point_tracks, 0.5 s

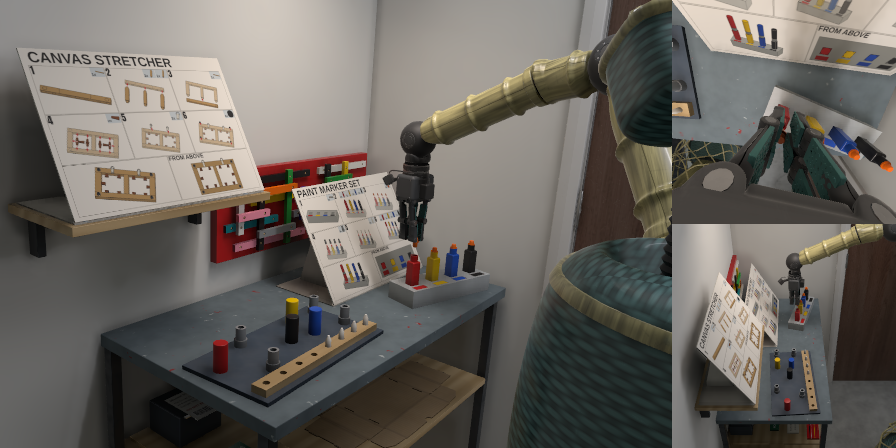R 186 22 1523, -4 97 25, 74 -14 66, 11. Base. Camera 1368, 5 -97 -25
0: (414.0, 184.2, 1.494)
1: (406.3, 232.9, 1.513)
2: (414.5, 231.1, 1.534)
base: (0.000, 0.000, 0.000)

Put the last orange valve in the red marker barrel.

0: (413.7, 189.6, 1.496)
1: (407.4, 237.8, 1.519)
2: (412.8, 236.6, 1.532)
